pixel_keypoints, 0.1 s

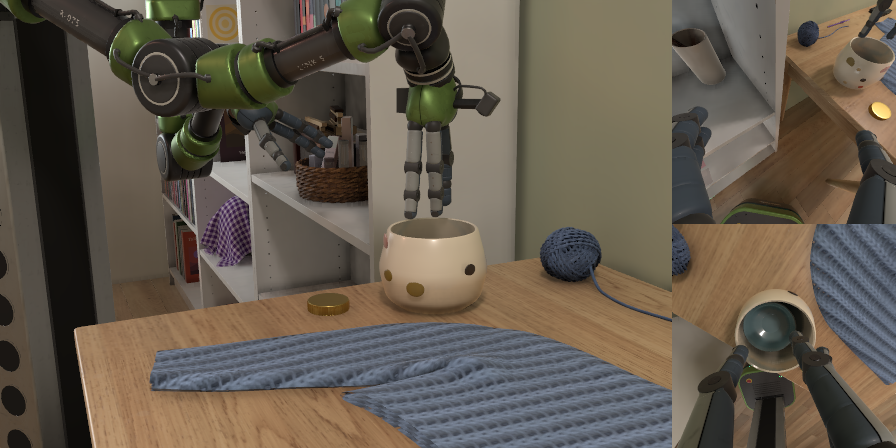R 121 -38 1015, 1 98 19, -44 17 -88, 64, tips 0 -51 154, 12 15 157, -12 45 157. L -48 -109 1302, 74 66 -9, -33 24 -92, 126, tips 0 87 139, 12 -85 140, -12 -85 140. Camera 350, -3 -97 -24

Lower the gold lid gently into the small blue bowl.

R595311500608445509580463490t500478492i500502500m500509498 L416327500t500500500i500499500m500500500
